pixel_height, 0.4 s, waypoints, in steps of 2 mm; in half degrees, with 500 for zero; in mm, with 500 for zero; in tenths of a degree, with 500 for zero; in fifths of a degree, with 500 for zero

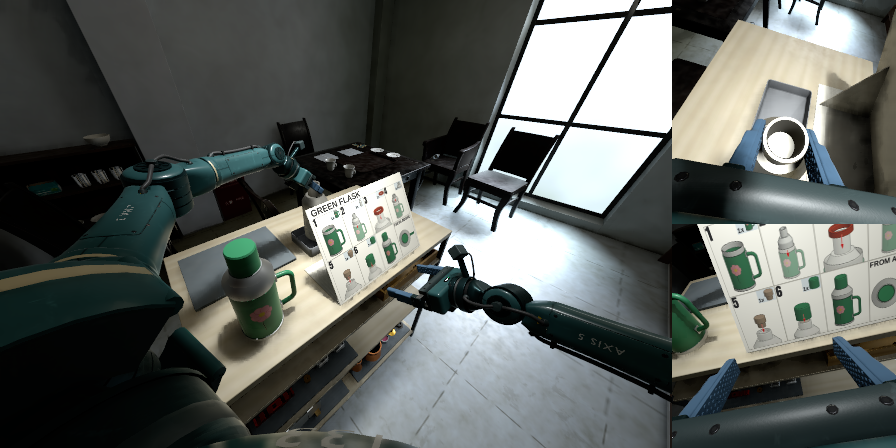R 180 437 377, -55 49 67, 77 0 63, 110. L -74 351 720, 51 71 49, 69 0 -72, 44. Base. Head 33 35. Camera 1446, 0 58 82, 100 0 0

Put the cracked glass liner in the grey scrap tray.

R407279504 L314192538500500500490 B500500500
